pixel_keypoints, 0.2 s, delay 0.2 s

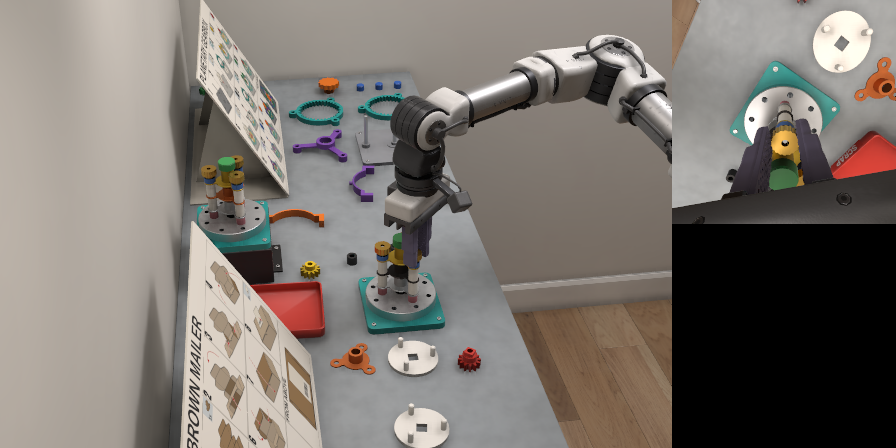R 124 45 1409, 3 83 55, -60 46 -66, 24. Base. Camera 1740, -3 -83 -55

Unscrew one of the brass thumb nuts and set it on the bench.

R581442501580525508578557494 B500500500
